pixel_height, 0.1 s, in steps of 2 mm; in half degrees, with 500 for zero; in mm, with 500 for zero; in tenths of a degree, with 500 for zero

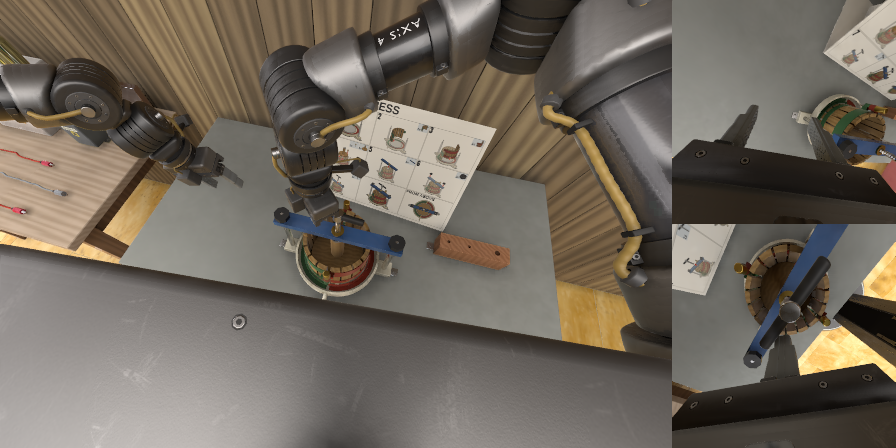R -40 475 258, 0 100 0, 48 0 -88, 0. L -274 525 382, 31 94 15, 94 -28 -19, 70. Base. Camera 1497, 0 89 45, 100 0 0

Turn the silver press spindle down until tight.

R317212521501500500500 L224182487500500500500 B500500500
